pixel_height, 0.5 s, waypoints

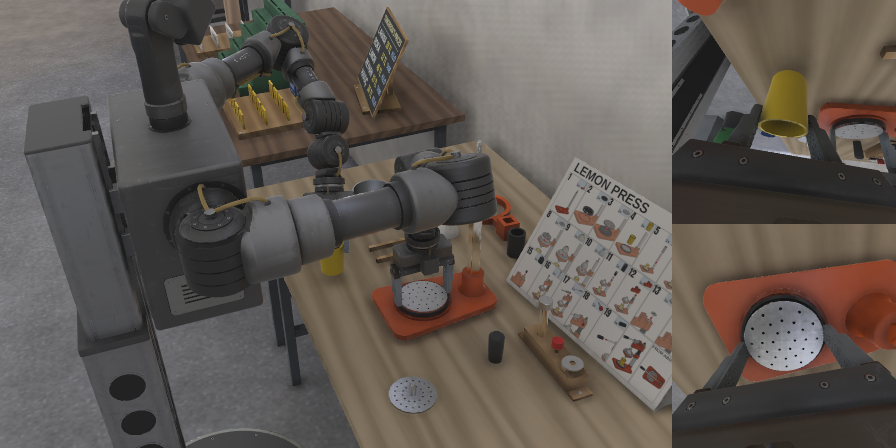R 120 929 1152, 1 100 0, 95 -1 32, 99. L -68 884 1267, -2 82 -58, 100 0 -4, 57. Base. Camera 973, -4 54 84, 100 6 0

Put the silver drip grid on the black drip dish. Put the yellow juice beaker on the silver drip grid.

R422291044500500500511 L330247089500500500497
